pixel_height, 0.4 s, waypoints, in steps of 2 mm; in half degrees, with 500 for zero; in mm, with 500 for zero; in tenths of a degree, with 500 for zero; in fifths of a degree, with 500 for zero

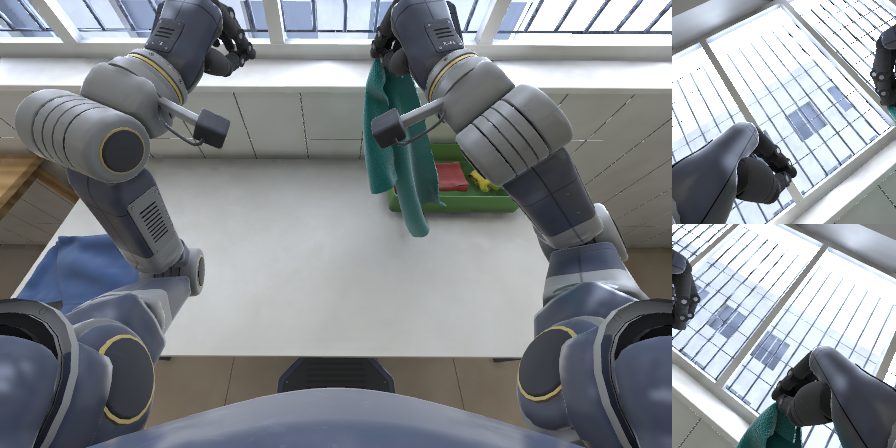R 65 173 404, -28 56 78, -19 -83 52, 0, tips 12 46 122, 21 48 125, 2 51 127, -13 47 121, -27 49 109. L -132 174 404, 28 56 78, -19 83 -52, 0, tips 12 -45 122, 21 -46 124, 5 -51 125, -13 -50 121, -28 -50 110. Base. Head 0 58. Camera 1485, 0 85 53, 100 0 0

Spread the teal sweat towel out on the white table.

R381051656500500500500t507525487i498483491m503490493r500500500 L245050656500500500500t503493497i500502499m499503499r500499500l500498500 B495535509
